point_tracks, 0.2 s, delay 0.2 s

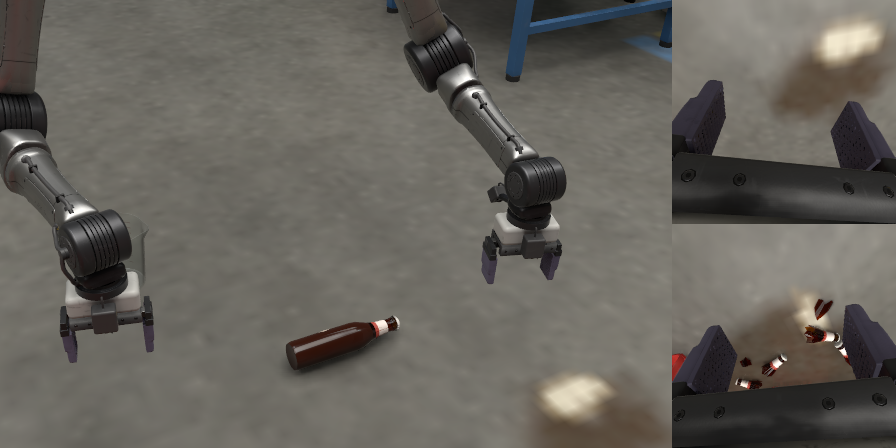R -320 168 1152, -4 83 55, 97 -11 22, 94. L 309 78 1375, -3 83 55, 99 -6 14, 94. Base. Camera 1109, 4 -83 -55
0: (99.4, 274.1, 1.086)
1: (68.2, 347.1, 1.140)
2: (150.8, 336.0, 1.165)
10: (528.5, 209.3, 1.309)
11: (548.8, 266.8, 1.383)
12: (484.6, 271.2, 1.367)
base: (0.000, 0.000, 0.000)

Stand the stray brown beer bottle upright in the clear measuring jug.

0: (98.7, 273.9, 1.086)
1: (67.5, 346.8, 1.140)
2: (150.2, 335.8, 1.165)
10: (470.9, 214.4, 1.352)
11: (495.5, 276.4, 1.410)
12: (429.9, 269.1, 1.422)
